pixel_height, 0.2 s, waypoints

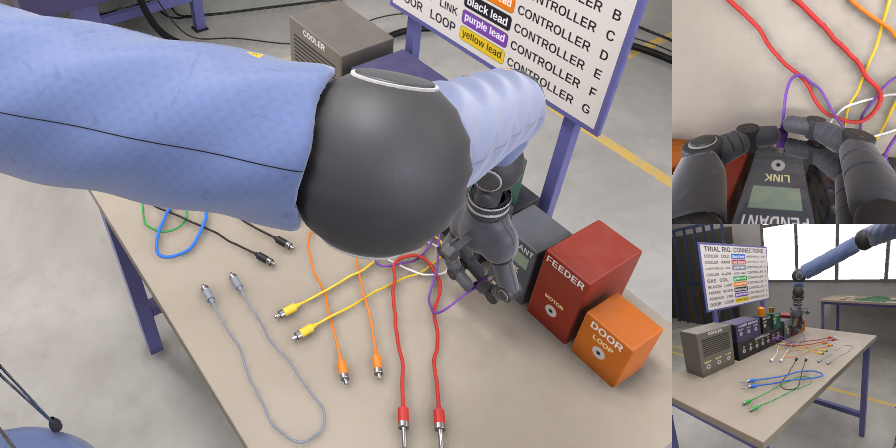R 227 814 685, 7 100 5, -59 0 81, 3, tips 0 -16 159, 15 8 161, -15 12 161. Base. Camera 874, 0 70 71, 100 0 0

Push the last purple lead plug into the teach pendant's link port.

R480286048500501499497t500513492i500489493m500488493 B500500500
